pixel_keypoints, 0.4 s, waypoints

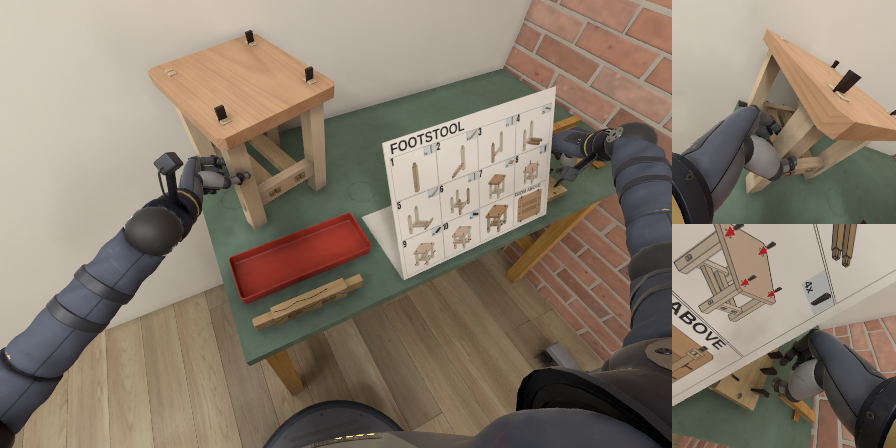R 560 -151 810, 36 36 86, -44 -74 50, 11, tips 15 29 124, 15 65 126, 6 43 74, -10 40 66, -21 39 59. L -197 -109 633, 68 -24 70, 67 60 -44, 18, tips 15 -24 124, 15 -69 125, 6 -45 63, -10 -42 56, -22 -42 51. Base. Head -14 54. Camera 626, 0 -59 -80

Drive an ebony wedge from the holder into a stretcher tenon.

R723379521716425518707413518i500500500m500500500r500500499l500500500 L340430499404422505399413494t502474491i504528490m500500500r500500500l500500500 B500500500
